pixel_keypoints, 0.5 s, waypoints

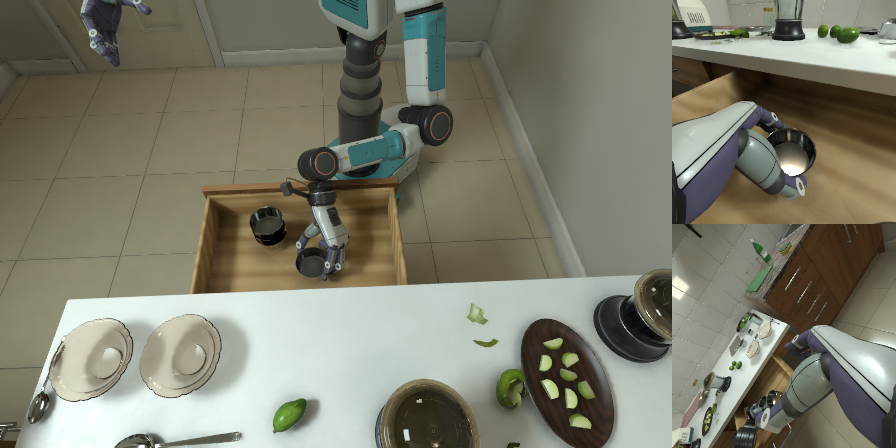R -406 -370 702, 75 64 -17, -65 76 -1, 93, tips 15 -10 122, 21 103 119, 4 105 123, -13 105 119, -28 101 98. L -48 88 825, -40 79 46, -72 -58 37, 66, tips 15 -5 122, 24 -88 123, 6 -85 123, -8 -31 76, -18 -31 68. Camera 777, -2 -52 -85

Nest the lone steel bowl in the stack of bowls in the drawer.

R250162499 L497458407463514412486545416t501477497i499515500m500513498r500502493l502502493
